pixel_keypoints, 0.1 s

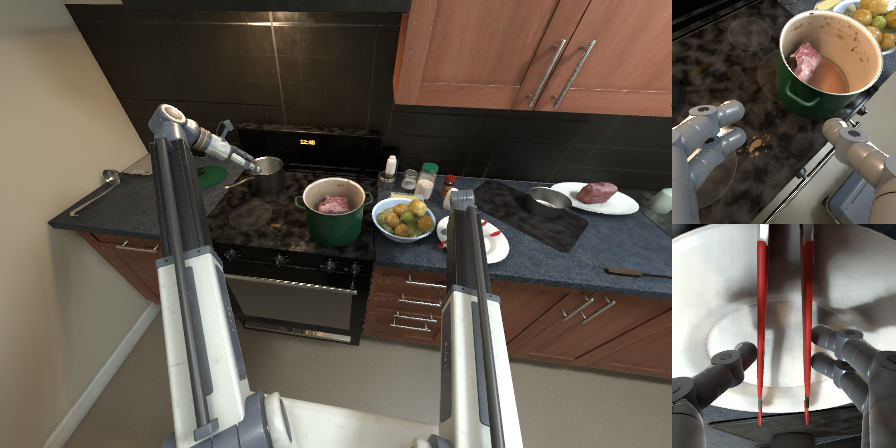R 498 54 966, 39 54 75, -41 -62 66, 40, tips 0 -29 146, 12 28 147, -12 28 147. L -274 -194 800, 61 25 76, 60 49 -64, 60, tips 0 39 145, 12 -38 147, -12 -38 147. Camera 740, 0 -73 -69

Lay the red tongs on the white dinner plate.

R624494500634533485615507514t500479498i500520498m500521498 L380384500421417496411403503t500500500i500500500m500500500
